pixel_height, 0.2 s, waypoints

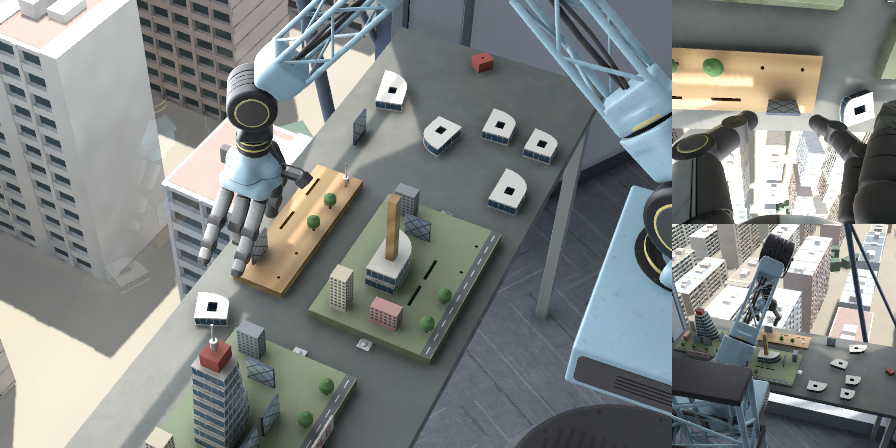R -139 1367 1314, -2 100 -3, -46 -4 -89, 64, tips 0 -45 176, 30 119 162, 0 42 178, -30 125 157. Base. Camera 1466, 0 72 69, 100 0 0

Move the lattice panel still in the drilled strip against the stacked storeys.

R257227087500500500499t500500500i500506494m500500500r500501500 B500500500
